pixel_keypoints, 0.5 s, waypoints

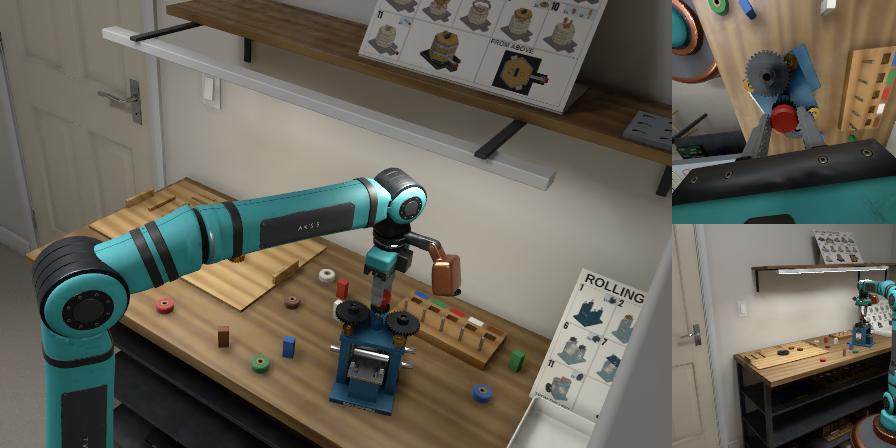R 91 138 1268, -9 84 53, 47 -43 77, 37. Base. Camera 1014, 9 -84 -53

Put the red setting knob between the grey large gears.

R550544511537626514547608508 B500500500
